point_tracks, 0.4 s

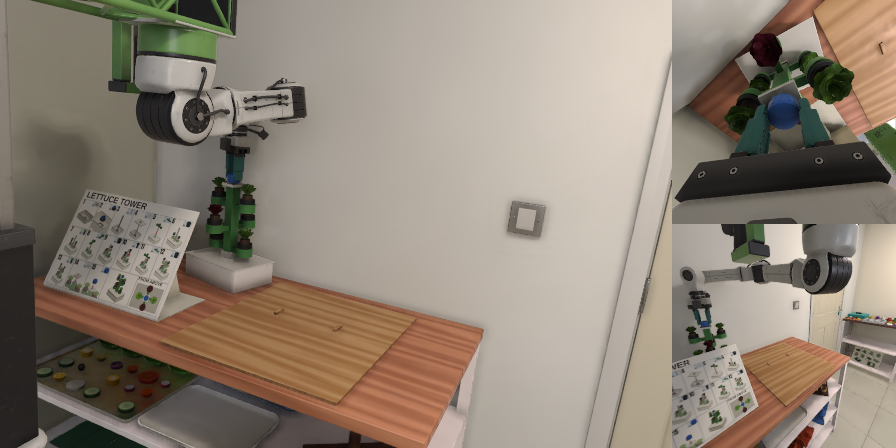R -317 -151 1630, -10 97 21, 60 23 -76, 39. Base. Camera 570, 10 -97 -21
0: (235.4, 135.5, 1.604)
1: (228.9, 172.9, 1.652)
2: (237.5, 175.8, 1.607)
base: (0.000, 0.000, 0.000)

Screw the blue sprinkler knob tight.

0: (235.6, 135.4, 1.604)
1: (237.0, 173.4, 1.655)
2: (229.5, 175.1, 1.604)
